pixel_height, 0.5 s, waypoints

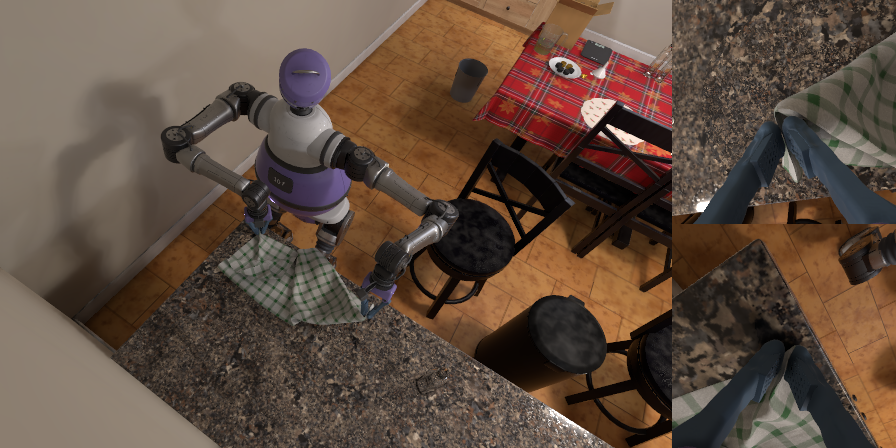R -143 1235 745, 0 100 -1, 98 0 20, 2. L 212 1102 407, -16 91 -39, -85 7 52, 2. Camera 1249, 9 84 54, 99 -11 0

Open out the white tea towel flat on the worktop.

R258225035501500499498 L367311146501500500498
